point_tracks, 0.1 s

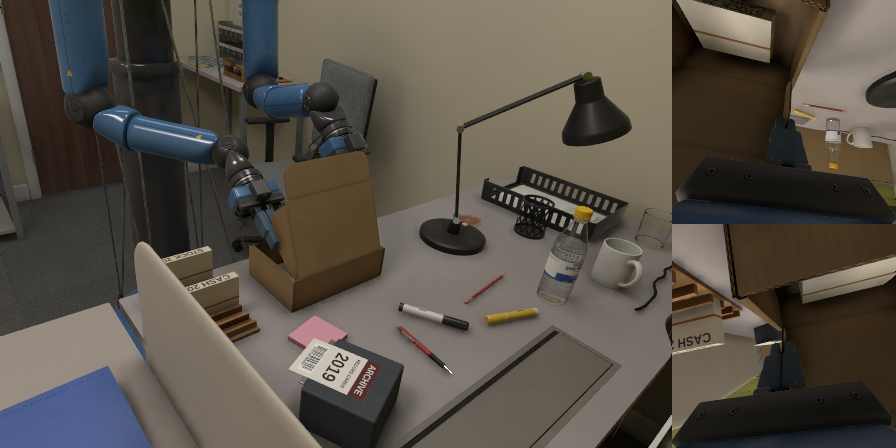R -113 30 890, 48 80 -37, 80 -23 56, 6. L 58 -69 986, 41 90 -13, 73 -24 64, 2. Base. Camera 566, 10 -88 -46
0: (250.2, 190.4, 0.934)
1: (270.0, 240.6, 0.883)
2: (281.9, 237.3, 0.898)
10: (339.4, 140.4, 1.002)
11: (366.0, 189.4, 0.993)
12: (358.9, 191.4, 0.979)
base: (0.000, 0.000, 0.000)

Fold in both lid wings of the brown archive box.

0: (245.9, 200.5, 0.956)
1: (269.1, 244.3, 0.894)
2: (278.1, 241.6, 0.905)
10: (330.5, 147.9, 1.032)
11: (360.1, 192.1, 1.009)
12: (353.5, 193.9, 0.996)
